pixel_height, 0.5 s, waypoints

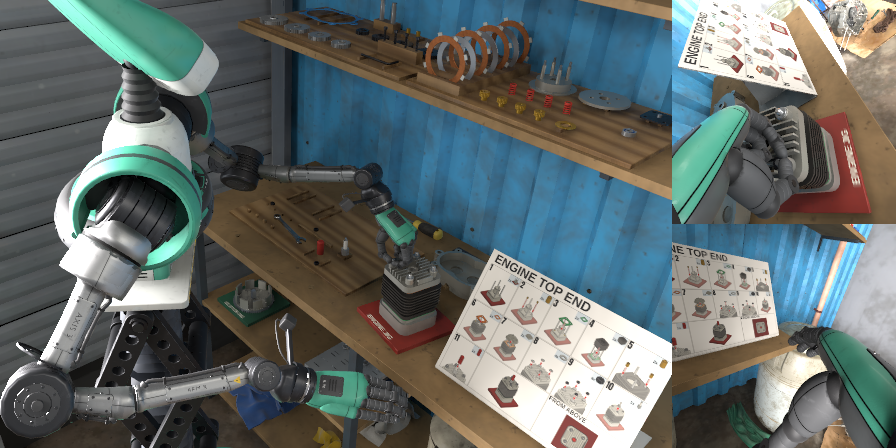R 97 872 823, 47 81 35, 88 -39 -27, 96, tips 15 -21 118, 21 115 119, 4 116 120, -12 116 116, -28 111 97. L 175 874 1253, 0 100 2, -77 -2 64, 0, tips 19 -37 105, 19 -53 106, 7 -47 71, -9 -39 61, -22 -40 55. Base. Camera 1038, 2 52 85, 100 -5 0

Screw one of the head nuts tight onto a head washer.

R367400165500500500499t500500500i500500500m500500499r500500500l500502499 L392264163500522500500t501479490i503517490m499499495r500499497l499498497 B500500500
